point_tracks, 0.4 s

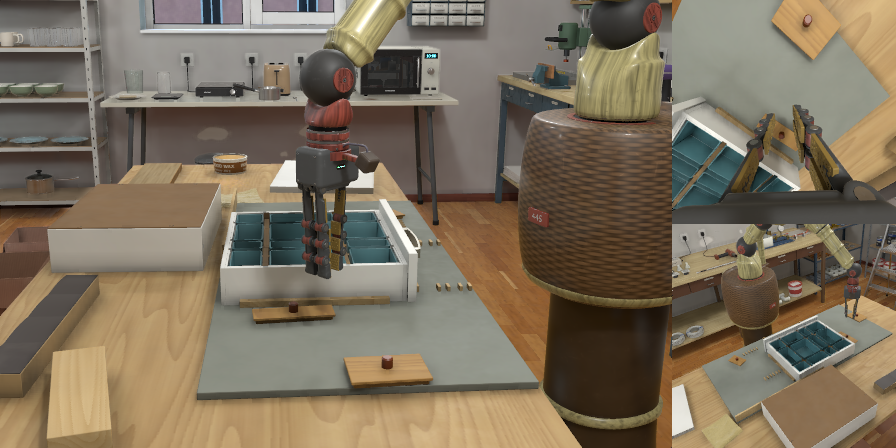R -13 55 1206, -1 96 27, -67 20 -72, 29. Base. Camera 509, 0 -96 -27
0: (326.7, 183.0, 1.173)
1: (337.0, 255.3, 1.223)
2: (315.6, 262.7, 1.188)
base: (0.000, 0.000, 0.000)

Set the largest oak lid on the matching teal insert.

0: (364.9, 213.8, 1.093)
1: (374.4, 290.0, 1.143)
2: (352.5, 298.8, 1.108)
